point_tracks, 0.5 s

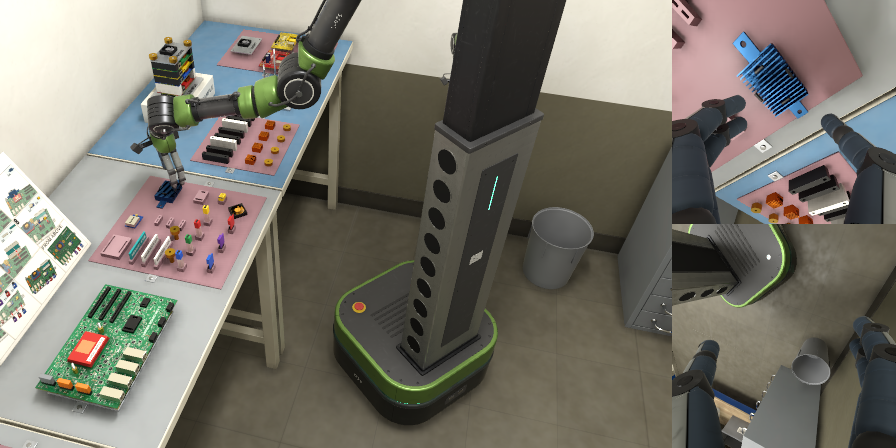R 430 -374 2121, -2 90 44, -11 -44 89, 126, tips 0 -75 146, 12 74 147, -12 74 147. L -449 -140 1693, 2 73 68, -53 -57 63, 74, tips 0 46 145, 12 -45 147, -12 -44 147. Base. Camera 2000, 2 -72 -70
0: (464.8, 78.1, 2.068)
1: (467.2, 119.4, 2.055)
2: (454.9, 107.5, 2.186)
3: (0.000, -0.075, 0.146)
4: (0.012, 0.074, 0.147)
5: (-0.012, 0.074, 0.147)
10: (160.9, 135.0, 1.611)
11: (164.2, 162.9, 1.722)
12: (176.5, 180.5, 1.663)
13: (0.000, 0.046, 0.145)
14: (0.012, -0.045, 0.147)
15: (-0.012, -0.044, 0.147)
base: (0.000, 0.000, 0.000)

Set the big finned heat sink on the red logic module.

10: (154.9, 142.3, 1.598)
11: (149.7, 175.7, 1.691)
12: (180.7, 181.2, 1.669)
15: (-0.012, -0.045, 0.147)
